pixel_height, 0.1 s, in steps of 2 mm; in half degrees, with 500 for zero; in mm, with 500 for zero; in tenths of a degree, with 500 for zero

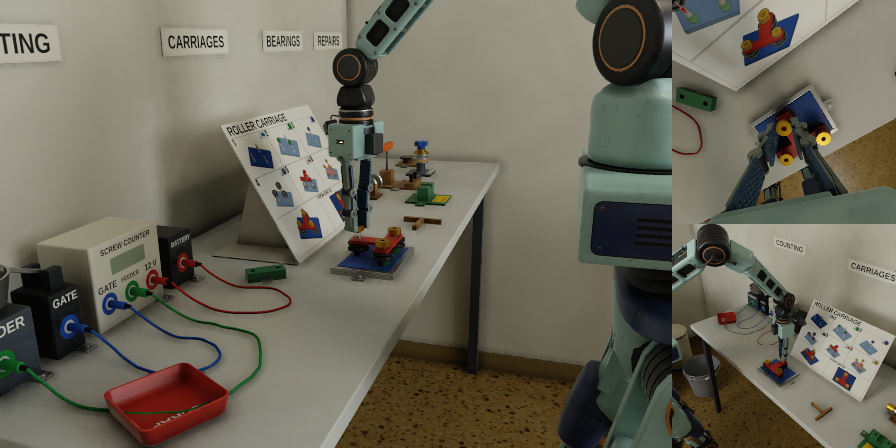R 32 318 1137, -1 100 0, 63 1 77, 24. Base. Camera 1206, -1 28 96, 100 3 0

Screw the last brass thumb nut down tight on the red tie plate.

R357220441500500500489 B500500500
